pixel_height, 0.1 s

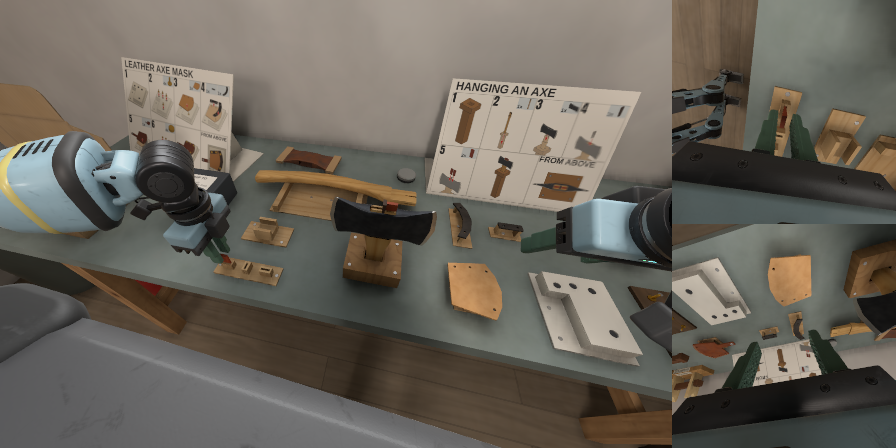R 300 266 191, 11 87 47, -97 1 22, 64. L -244 424 296, 2 100 0, 21 -1 98, 18. Base. Head 15 48. Camera 484, 0 75 67, 100 0 0

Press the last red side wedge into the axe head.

R560249218 L221254051 B500500500
